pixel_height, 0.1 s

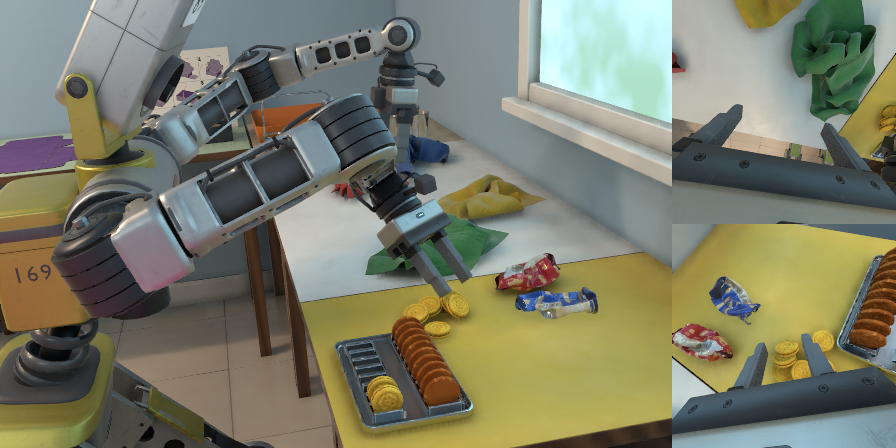R 142 456 950, 51 73 -45, -66 0 -75, 48. L 80 333 1282, -14 99 -3, 21 0 -98, 110. Base. Camera 514, -3 35 94, 100 7 0

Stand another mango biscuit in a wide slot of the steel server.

R455292039501502502500 B500500500
